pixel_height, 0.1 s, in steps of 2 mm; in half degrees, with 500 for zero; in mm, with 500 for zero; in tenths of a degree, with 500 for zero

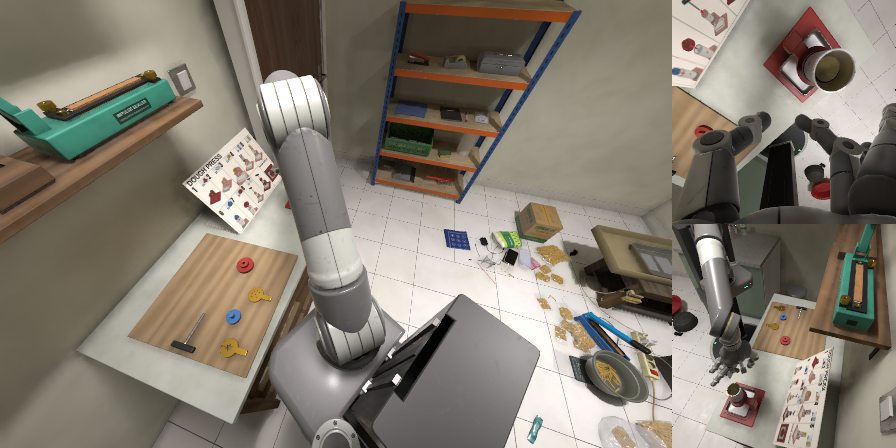R -168 591 713, -2 100 1, 92 1 39, 32, tips 0 -30 176, 30 124 157, 0 25 178, -30 120 161. Base. Camera 1628, 0 79 61, 100 0 0

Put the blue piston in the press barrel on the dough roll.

R286186513499500500499t500501500i500501500m500501500r500504496 B500500500
